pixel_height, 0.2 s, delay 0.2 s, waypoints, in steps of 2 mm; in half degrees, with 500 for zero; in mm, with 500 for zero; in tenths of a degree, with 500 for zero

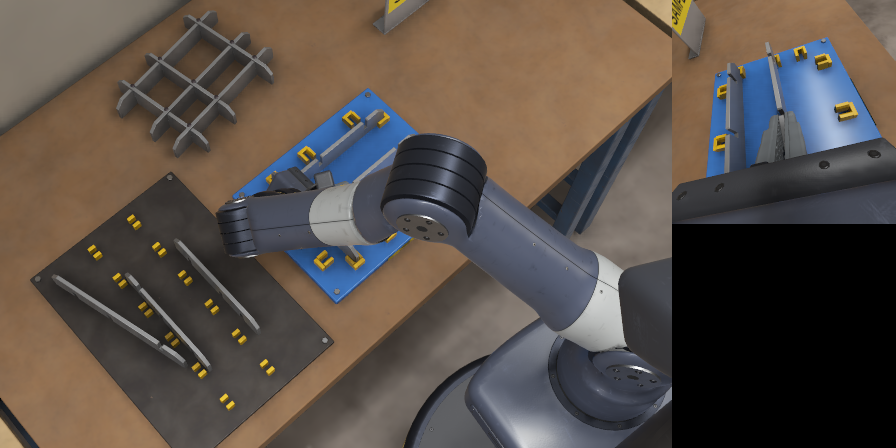R 2 1302 651, 58 62 53, 68 0 -73, 6. Base. Camera 2209, -1 91 42, 100 1 0

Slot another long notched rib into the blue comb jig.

R343194450501500501495 B501501500
